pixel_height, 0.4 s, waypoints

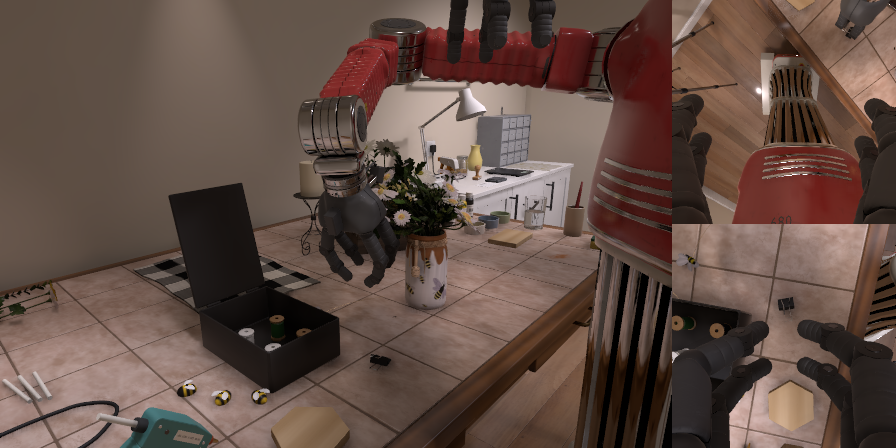R 36 247 657, 17 93 34, 83 5 -55, 22, tips 18 -19 146, 18 19 147, -18 19 147, -18 -19 147. L 155 -53 483, 0 100 0, 0 0 100, 126, tips 18 74 147, 18 -74 147, -18 -74 147, -18 74 147. Camera 448, -1 26 97, 100 2 0

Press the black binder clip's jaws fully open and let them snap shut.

R370324092503485492499t500499500i500499499m500499499r500501499 L490042501
